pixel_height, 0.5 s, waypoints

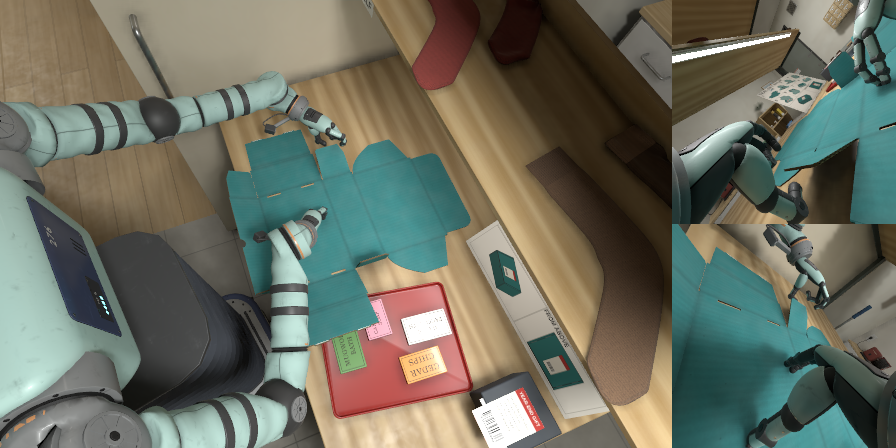R -43 899 368, 1 100 2, 44 -2 90, 81, tips 13 -10 103, 18 89 104, 4 89 104. L 13 869 596, 47 85 -24, -76 53 38, 30, tips 13 -10 91, 13 -69 91, 5 -37 62. Base. Camera 912, 2 92 40, 100 -2 0

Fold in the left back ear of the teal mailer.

R310233001499500500500t500501501i500500500m500502502 L337153045500501501501t500499500i499499500m500500501 B500500499
